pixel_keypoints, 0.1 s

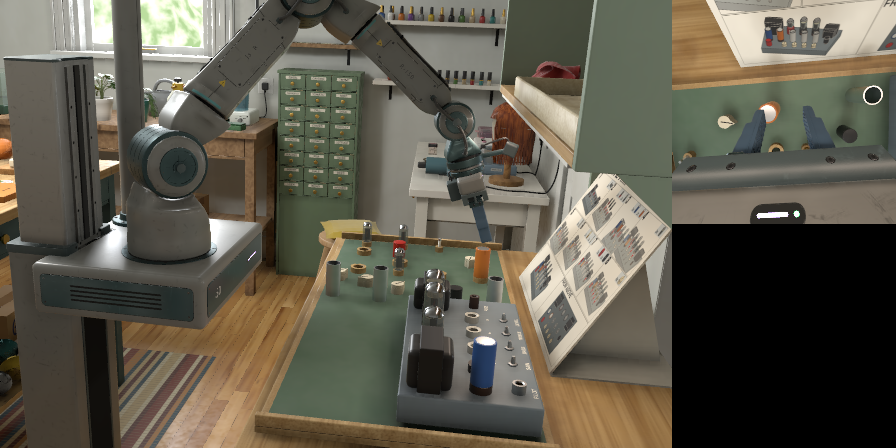R 286 15 1348, 30 93 22, -14 27 -95, 44. Base. Camera 496, 4 -96 -28

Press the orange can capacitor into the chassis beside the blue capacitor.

R630428520646506519648520520 B500500500
